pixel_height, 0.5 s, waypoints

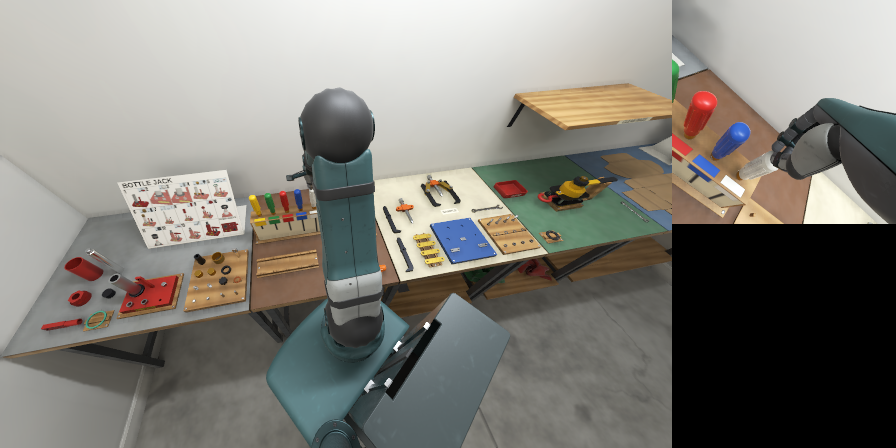R -98 598 659, 0 100 1, -22 -1 98, 0, tips 15 42 122, 21 57 126, 4 55 124. Base. Head -46 52. Camera 866, 0 79 62, 100 0 0

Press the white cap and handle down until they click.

R309180302498500500551t500470502i500520500m500530503 B500500500 E501500
